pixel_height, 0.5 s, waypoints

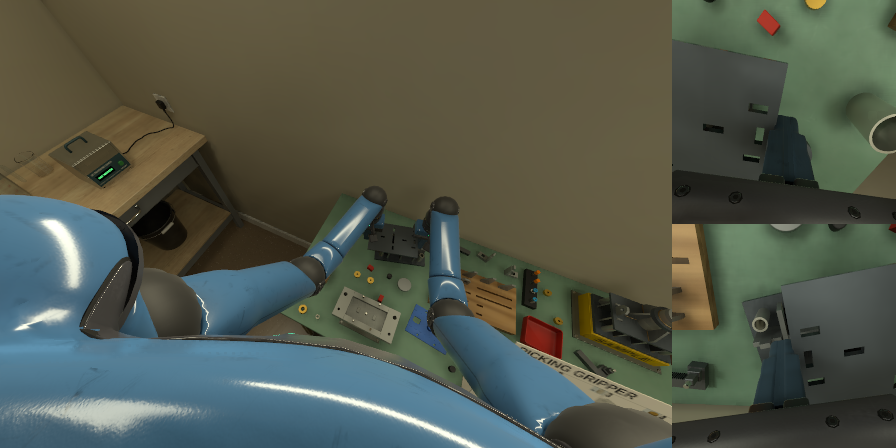R 313 797 409, -3 100 0, -98 -2 20, 0. L 118 798 448, 1 100 -1, -98 1 19, 0. Base. Camera 902, 0 85 53, 100 0 0

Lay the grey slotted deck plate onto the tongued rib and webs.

R428240087501496501501 L379233089500497498500 B500501500
